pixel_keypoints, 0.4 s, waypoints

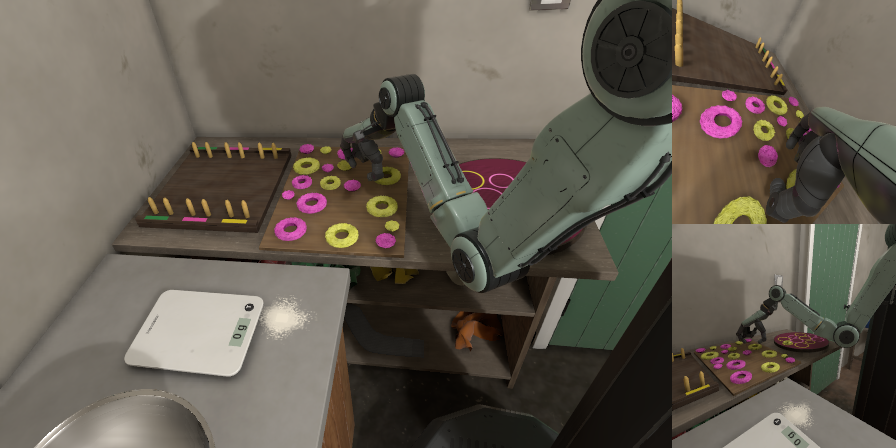R 64 -126 1017, 9 76 65, -53 -51 67, 35, tips 21 19 134, 21 93 136, 8 52 89, -13 48 80. Base. Camera 642, -8 -75 -66

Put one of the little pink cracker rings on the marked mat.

R460358557473427557463415550t500501500i500500500m500500500r500500499 B500500500
